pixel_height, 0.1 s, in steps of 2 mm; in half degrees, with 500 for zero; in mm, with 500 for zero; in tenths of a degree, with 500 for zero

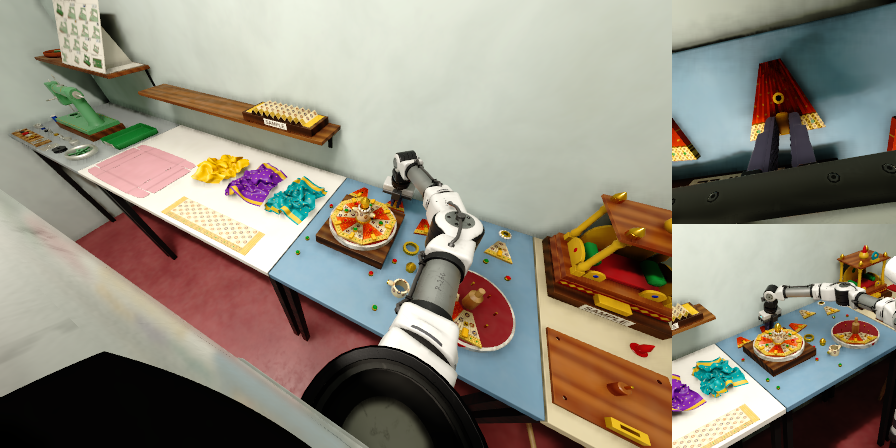R 243 627 674, 8 98 16, 90 0 -44, 13. Base. Camera 1449, 0 74 67, 100 0 0

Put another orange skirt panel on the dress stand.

R395202414500501500487 B500500500
